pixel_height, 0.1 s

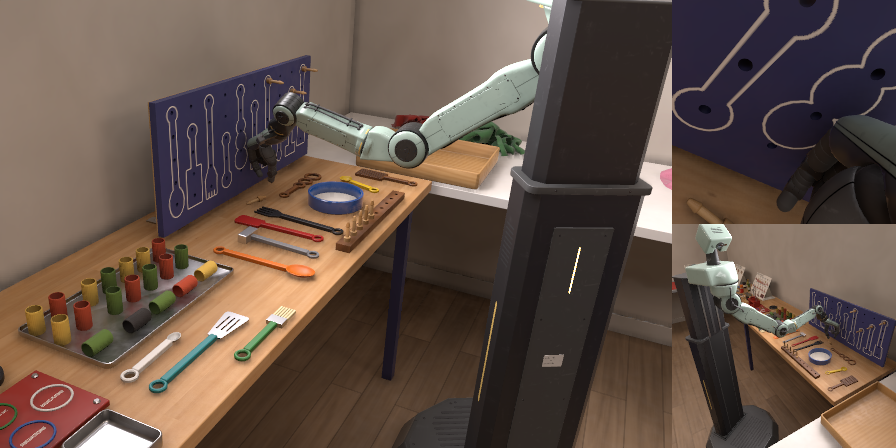R -175 659 1759, 11 98 14, -69 -2 72, 18, tips 20 30 148, 20 83 150, 8 52 90, -13 49 79. Base. Camera 744, 2 42 91, 100 -5 0

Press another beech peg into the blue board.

R263177073500500497500t500500500i500500499m500500500r500500500 B500500500
